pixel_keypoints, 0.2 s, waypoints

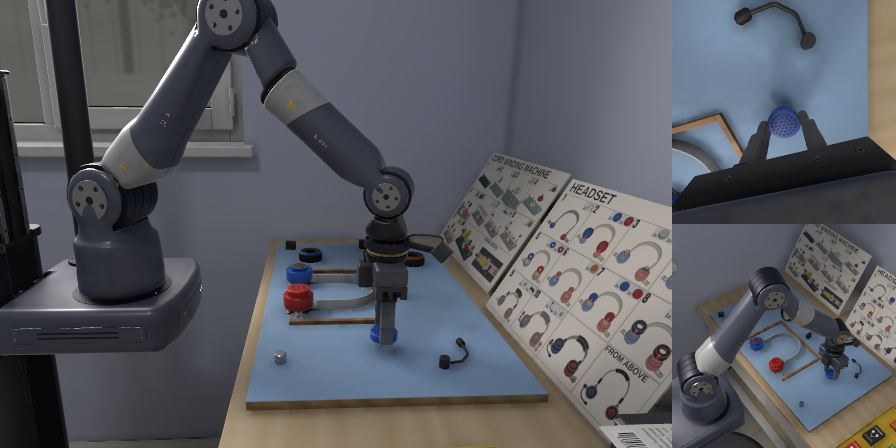R 77 168 774, -1 97 25, 6 25 -97, 43. Base. Camera 409, 1 -97 -25

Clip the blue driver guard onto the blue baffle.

R536520540532613531536633546 B500500500
